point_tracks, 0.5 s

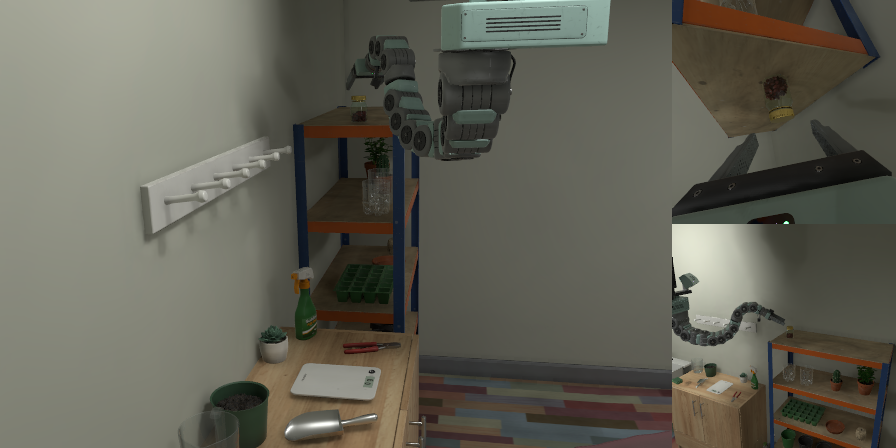R 91 -471 2153, -22 25 94, -96 9 -25, 90. Base. Camera 839, -3 -97 -25
0: (371.4, 67.2, 2.040)
1: (377.0, 83.6, 2.167)
2: (346.2, 84.7, 2.140)
base: (0.000, 0.000, 0.000)

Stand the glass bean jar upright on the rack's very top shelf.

0: (373.0, 60.8, 2.020)
1: (378.3, 77.0, 2.148)
2: (347.3, 78.0, 2.120)
